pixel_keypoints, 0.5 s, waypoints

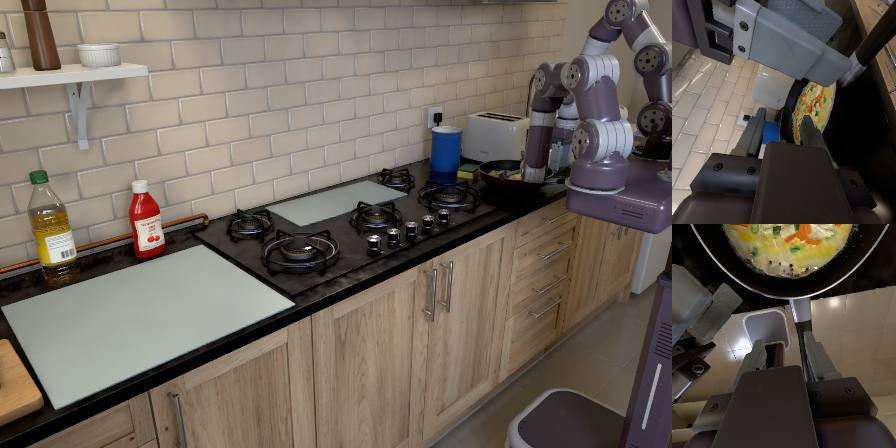R 738 -199 1737, -1 92 40, 75 -26 61, 56. L 641 -209 1753, 26 -25 93, 18 96 20, 50. Base. Camera 1523, -2 -93 -38

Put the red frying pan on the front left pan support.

R727356500 L693413500691420500689390500 B405468499
